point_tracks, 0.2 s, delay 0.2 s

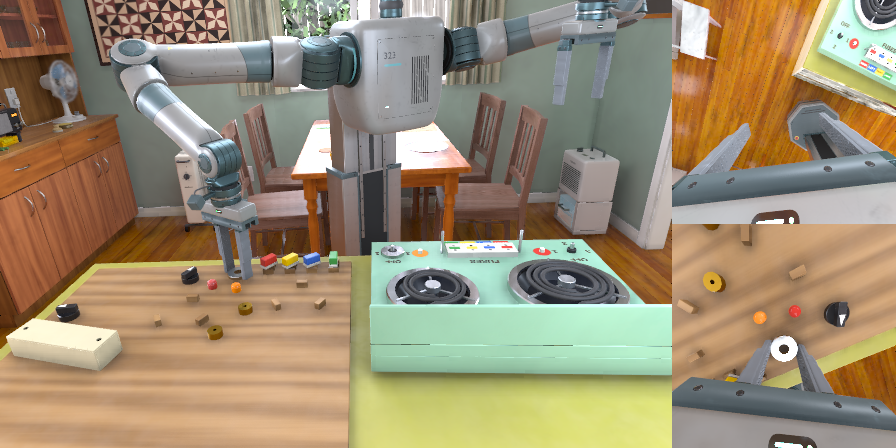R -222 103 1005, 6 91 40, -81 -20 56, 48. L 581 -306 1061, 5 91 40, -89 23 -40, 128. Base. Camera 507, -5 -91 -40
0: (229.0, 220.1, 0.956)
1: (247.5, 272.5, 0.986)
2: (227.1, 264.9, 1.023)
10: (586.3, 41.1, 1.013)
11: (556.5, 98.8, 1.031)
12: (597.6, 91.7, 1.091)
base: (0.000, 0.000, 0.000)

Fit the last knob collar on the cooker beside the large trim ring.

0: (230.1, 194.5, 0.929)
1: (247.6, 248.6, 0.961)
2: (229.6, 242.7, 0.994)
